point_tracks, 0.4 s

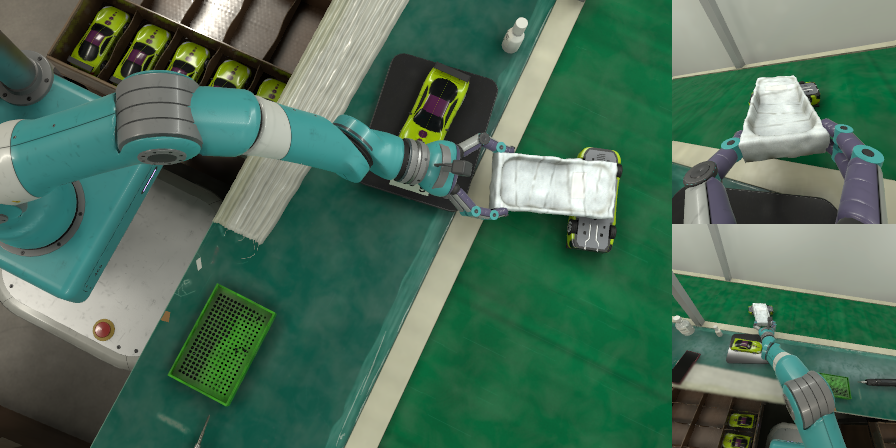R 229 -60 1000, 94 16 31, -17 99 -1, 71, tips 0 -43 122, 10 42 124, -10 42 123. Camera 1047, -1 -21 -98
0: (422.1, 163.5, 0.963)
1: (505.1, 147.7, 1.000)
2: (494.1, 211.9, 1.000)
3: (0.000, -0.043, 0.122)
4: (0.010, 0.042, 0.124)
5: (-0.010, 0.042, 0.123)

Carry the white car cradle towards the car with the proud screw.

0: (412.4, 196.5, 0.953)
1: (495.9, 185.3, 0.990)
2: (486.2, 239.4, 0.990)
3: (0.000, -0.007, 0.114)
4: (0.010, 0.014, 0.119)
5: (-0.010, 0.013, 0.119)
